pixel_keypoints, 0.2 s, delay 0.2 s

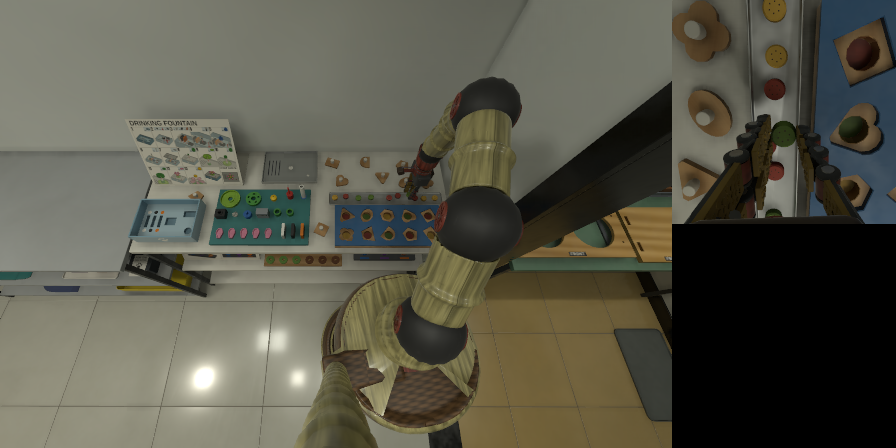R 322 -136 1144, 0 39 92, 5 92 -39, 25. Base. Camera 1866, 0 -41 -91

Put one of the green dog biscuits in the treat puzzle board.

R582453468572469468575480473 B500500500
